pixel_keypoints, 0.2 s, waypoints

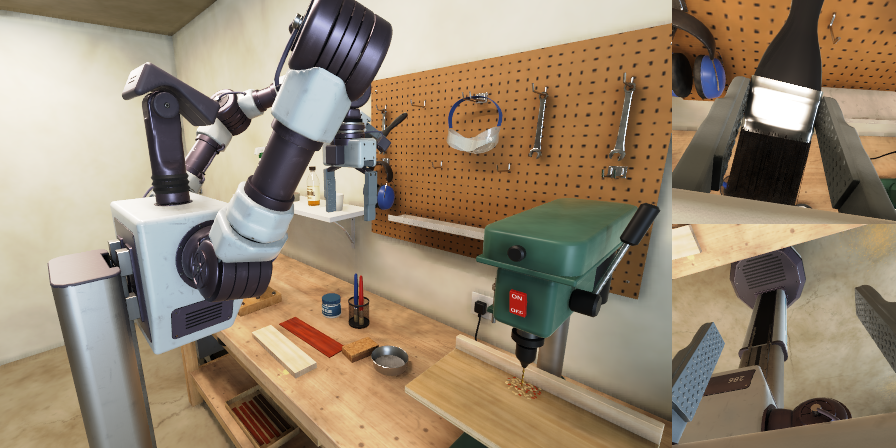R 27 -29 698, 2 97 24, 65 17 -74, 104. L 131 -272 1104, 73 33 60, 54 28 -80, 50. Camera 705, -3 -97 -24

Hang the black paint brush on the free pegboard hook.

R511387500493471500534484500 L514343500546373503534370496
